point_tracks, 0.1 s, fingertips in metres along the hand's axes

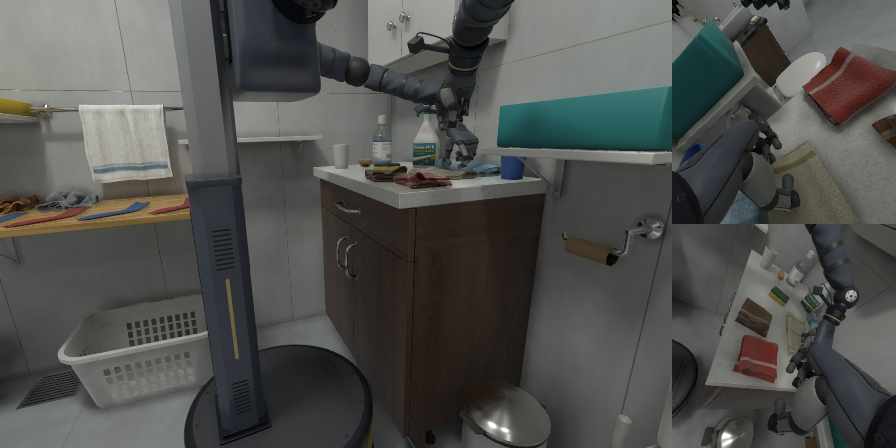R 254 -212 767, 3 96 27, 9 -27 96, 24, tips 17 20 106, 17 75 108, 6 44 75, -10 40 66, -21 39 60. L 357 -168 997, 0 94 34, -27 -33 91, 25, tips 17 -19 106, 17 -74 108, 6 -44 74, -10 -40 66, -21 -39 60. Base. Camera 1000, -3 -97 -26
0: (447.7, 75.6, 0.735)
1: (446.8, 131.6, 0.746)
2: (442.4, 131.6, 0.788)
3 thumb: (0.017, 0.020, 0.106)
4 index: (0.017, 0.075, 0.108)
5 middle: (0.006, 0.044, 0.075)
6 ring: (-0.010, 0.040, 0.066)
7 little: (-0.021, 0.039, 0.060)
10: (458.5, 126.0, 0.956)
11: (449.2, 166.1, 1.018)
12: (458.0, 168.8, 0.977)
13 thumb: (0.017, -0.019, 0.106)
14 index: (0.017, -0.074, 0.108)
15 middle: (0.006, -0.044, 0.074)
16 ring: (-0.010, -0.040, 0.066)
17 little: (-0.021, -0.039, 0.060)
base: (0.000, 0.000, 0.000)

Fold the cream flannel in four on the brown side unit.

0: (447.8, 75.6, 0.735)
1: (446.9, 131.7, 0.746)
2: (442.5, 131.6, 0.788)
3 thumb: (0.017, 0.019, 0.106)
5 middle: (0.007, 0.044, 0.075)
7 little: (-0.021, 0.039, 0.059)
10: (462.5, 131.4, 0.954)
11: (453.1, 171.0, 1.017)
12: (461.8, 174.1, 0.976)
13 thumb: (0.016, -0.019, 0.106)
14 index: (0.016, -0.075, 0.108)
